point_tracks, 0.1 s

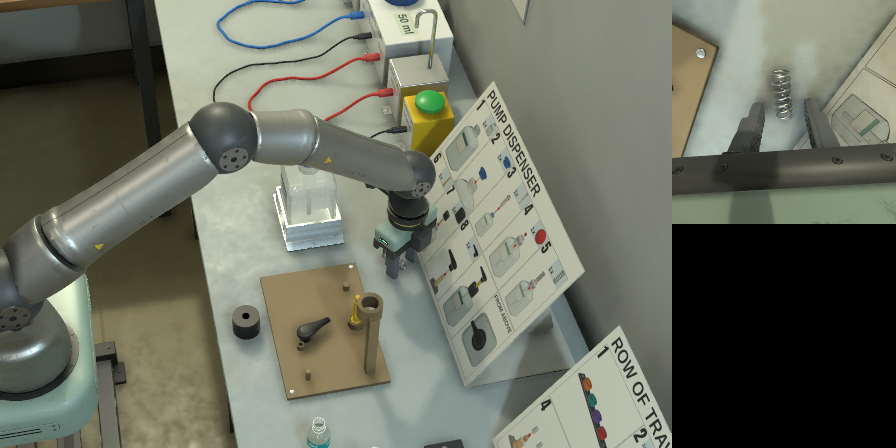R 115 69 1952, -3 66 75, 68 -54 49, 40. Base. Camera 1529, 3 -66 -75
0: (405.8, 216.9, 1.862)
1: (389.4, 272.1, 1.937)
2: (411.9, 253.1, 1.967)
base: (0.000, 0.000, 0.000)

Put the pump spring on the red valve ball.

0: (405.8, 216.9, 1.862)
1: (397.0, 265.7, 1.947)
2: (404.6, 259.4, 1.957)
